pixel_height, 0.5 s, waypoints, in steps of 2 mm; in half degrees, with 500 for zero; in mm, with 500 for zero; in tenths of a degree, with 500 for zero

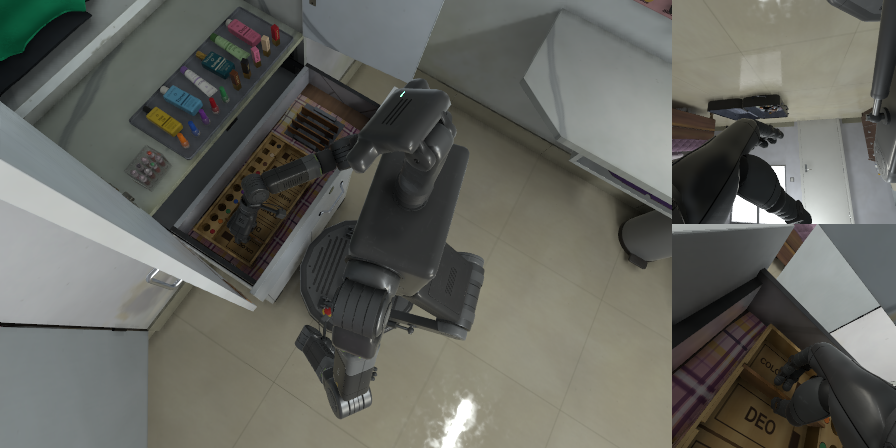R -212 1223 337, -3 100 8, -50 6 -86, 14, tips 15 32 125, 23 61 126, 6 61 125, -10 40 63, -21 39 58. L 208 1270 -78, 93 -34 -11, -22 -80 56, 96, tips 15 12 123, 21 -106 124, 4 -106 125, -13 -107 122, -28 -104 102. Base. Camera 1815, 7 95 29, 100 -7 0

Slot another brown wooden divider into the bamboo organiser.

R260211306500500500501t500499500i500500500m500501500r500500503l500500502 L371360273500500501500 B500500500
